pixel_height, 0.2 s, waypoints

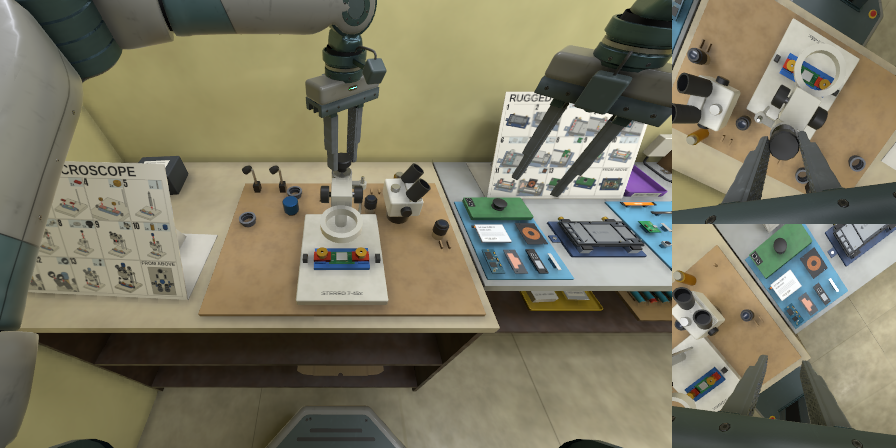R 322 262 332, 0 100 0, 71 0 -71, 47. L 13 325 477, 0 100 0, -79 0 -61, 41. Base. Head 0 48. Camera 561, 0 74 67, 100 0 0

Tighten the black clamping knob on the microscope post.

R539177300500501499499 L341158237500580499487 B501500500 E499500
